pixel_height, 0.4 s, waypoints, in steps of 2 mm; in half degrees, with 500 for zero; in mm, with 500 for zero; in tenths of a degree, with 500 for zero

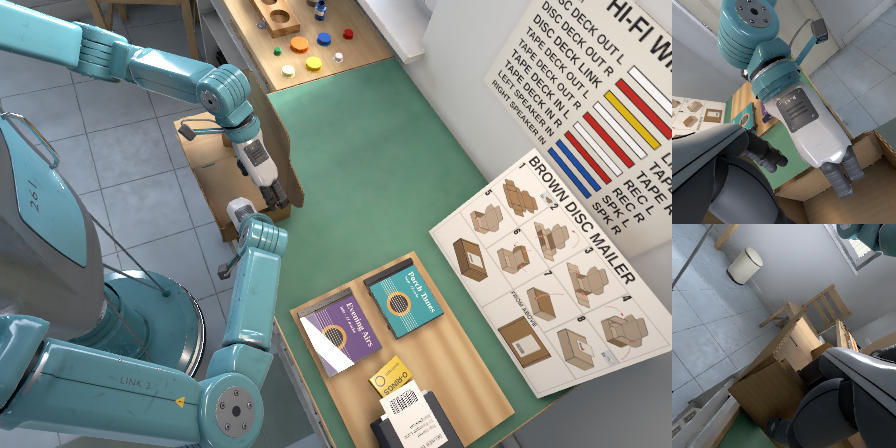R -70 850 395, 12 98 15, -49 -7 87, 4, tips 16 40 123, 20 59 124, 4 59 125. L -48 764 448, 1 99 12, -67 -8 74, 83, tips 15 0 126, 21 -96 127, 4 -100 125. Base. Camera 1660, 13 89 44, 99 -14 0

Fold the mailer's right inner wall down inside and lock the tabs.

R248229402499500500496t500511496i500491497m500496499 L265193448489507492496t500499498i500500498m500508500 B500500500
